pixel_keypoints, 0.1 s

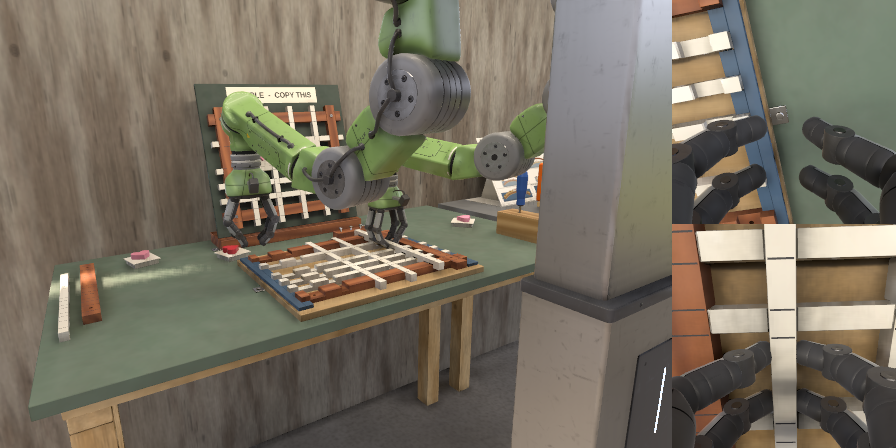R 134 46 1164, 3 97 23, -87 14 -47, 10, tips 18 -13 146, 18 13 146, -18 13 146, -18 -13 146. L -177 30 929, 4 97 23, -95 11 -29, 22, tips 18 19 146, 18 -19 146, -18 -20 146, -18 19 146. Base. Camera 1210, -3 -97 -24

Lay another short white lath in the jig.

R549461501553526499547528503t500516492i500475487m500475487r500524488 L411436500404521499427518501t500500500i500500500m500501500r500500500 B500500500
